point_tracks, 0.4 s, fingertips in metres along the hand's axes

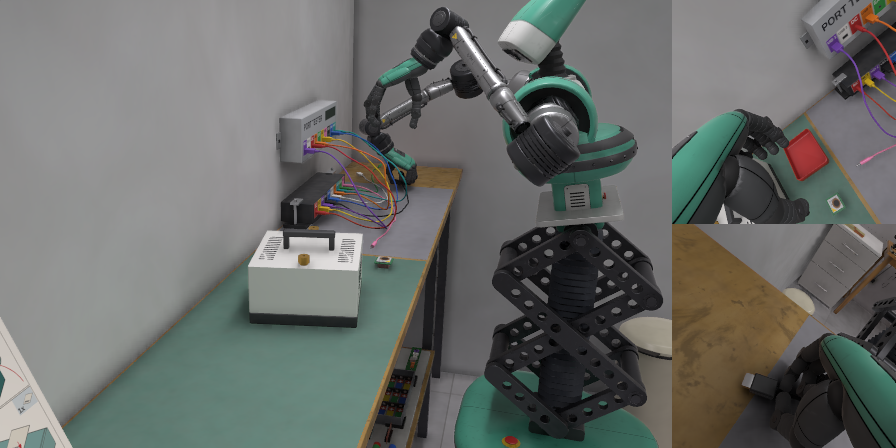R 205 -115 2135, 0 89 45, 100 4 -7, 0, tips 18 37 106, 19 53 108, 7 44 72, -10 40 64, -21 39 57. L 124 -215 1443, -1 95 30, 95 10 -29, 61, tips 15 -9 125, 21 -85 126, 4 -85 125, -12 -86 122, -27 -87 110. Base. Camera 538, 1 -95 -30
0: (402.9, 149.3, 2.081)
1: (397.9, 185.6, 2.136)
2: (404.4, 185.8, 2.134)
3 thumb: (0.018, 0.037, 0.106)
4 index: (0.019, 0.053, 0.108)
5 middle: (0.007, 0.044, 0.072)
6 ring: (-0.010, 0.040, 0.064)
7 little: (-0.021, 0.039, 0.057)
10: (396.3, 61.2, 1.406)
11: (413.3, 121.1, 1.431)
12: (375.6, 118.9, 1.454)
13 thumb: (0.015, -0.009, 0.125)
14 index: (0.021, -0.085, 0.126)
15 middle: (0.004, -0.085, 0.125)
16 ring: (-0.012, -0.086, 0.122)
17 little: (-0.027, -0.087, 0.110)
base: (0.000, 0.000, 0.000)

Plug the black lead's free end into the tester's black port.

0: (403.2, 145.6, 2.077)
1: (398.2, 182.1, 2.132)
2: (404.7, 182.3, 2.130)
3 thumb: (0.018, 0.040, 0.105)
4 index: (0.019, 0.050, 0.107)
5 middle: (0.007, 0.044, 0.068)
6 ring: (-0.010, 0.041, 0.060)
7 little: (-0.020, 0.040, 0.055)
10: (396.5, 61.2, 1.406)
11: (413.4, 121.2, 1.431)
12: (375.7, 118.9, 1.454)
14 index: (0.021, -0.084, 0.126)
15 middle: (0.004, -0.084, 0.125)
17 little: (-0.027, -0.087, 0.109)
